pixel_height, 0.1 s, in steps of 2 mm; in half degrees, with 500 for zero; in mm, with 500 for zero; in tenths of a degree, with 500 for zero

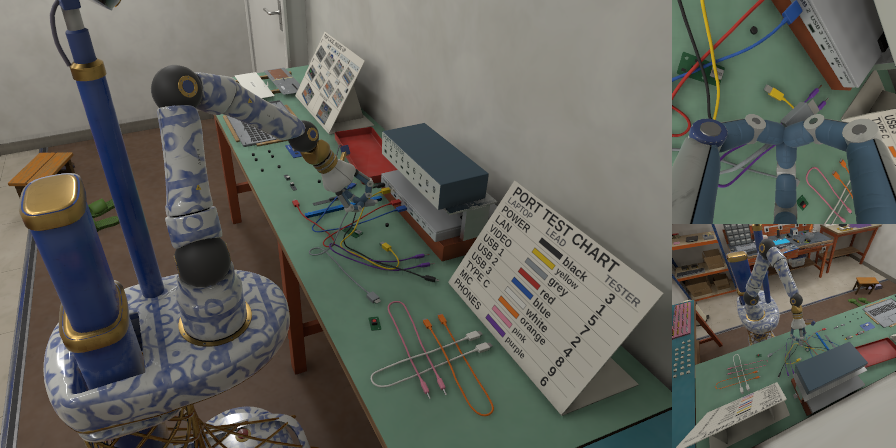R 46 775 1198, 56 83 9, 56 -29 -78, 0, tips 0 -7 133, 6 4 131, -7 7 134. Base. Camera 1722, -2 57 82, 100 3 0

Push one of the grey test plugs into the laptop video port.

R363194469501485501509t500517486i484490484m521486478
